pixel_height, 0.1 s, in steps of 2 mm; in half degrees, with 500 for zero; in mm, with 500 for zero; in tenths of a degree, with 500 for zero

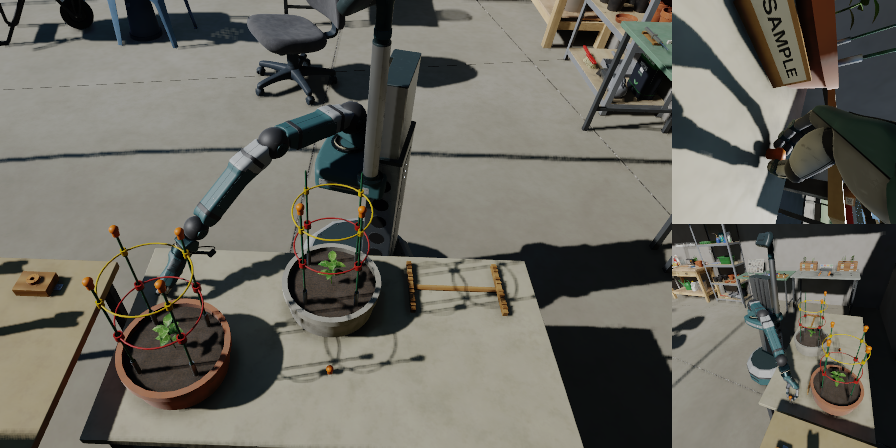R -532 1249 935, -52 85 12, -22 0 -98, 17, tips 16 30 125, 24 63 125, 6 62 125. Base. Camera 1911, 1 71 70, 100 -2 0

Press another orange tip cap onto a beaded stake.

R163286331500500500483t499502500i500495500m500498500 B500500500
